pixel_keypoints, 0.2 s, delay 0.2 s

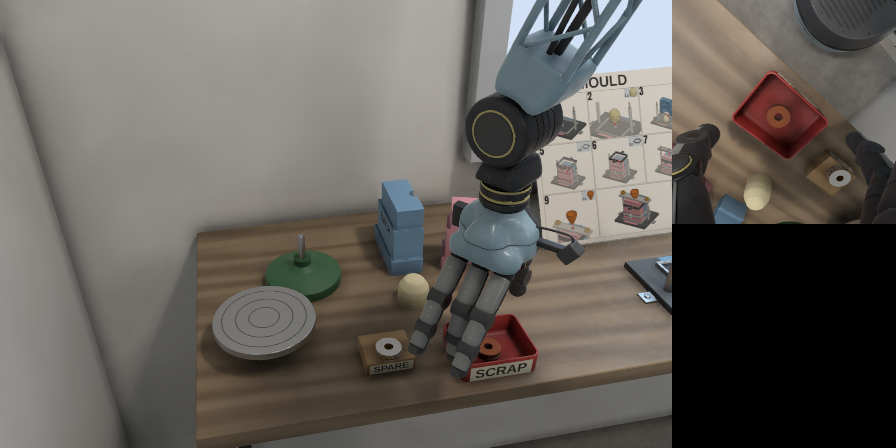R 208 121 842, 3 85 53, -66 42 -63, 145, tips 0 -86 176, 30 124 157, 0 82 178, -30 125 157. Camera 639, -2 -84 -53

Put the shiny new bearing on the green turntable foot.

R635519494653594484598668505t500513500i500500500m500483500r500500500
